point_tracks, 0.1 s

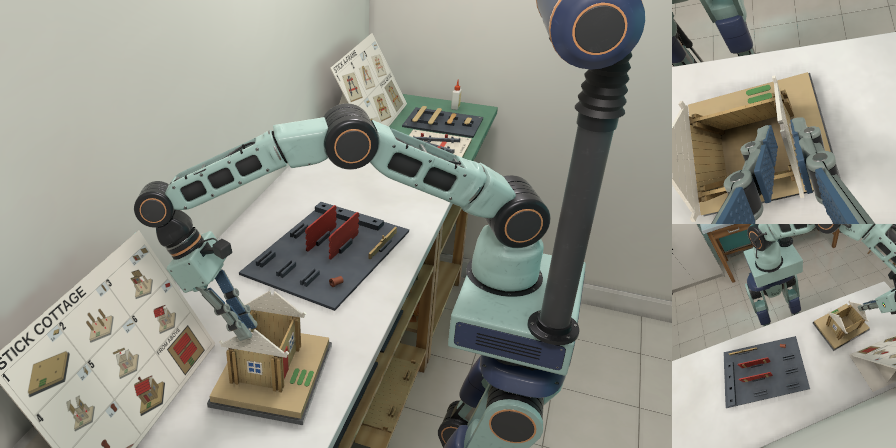R -173 188 1296, 49 80 35, -23 51 -83, 18. Base. Camera 1023, 0 -85 -53
0: (206.8, 274.4, 1.254)
1: (246.0, 317.5, 1.312)
2: (239.0, 330.3, 1.281)
base: (0.000, 0.000, 0.000)

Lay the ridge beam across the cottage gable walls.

0: (203.6, 263.8, 1.251)
1: (243.3, 306.7, 1.311)
2: (236.6, 319.4, 1.279)
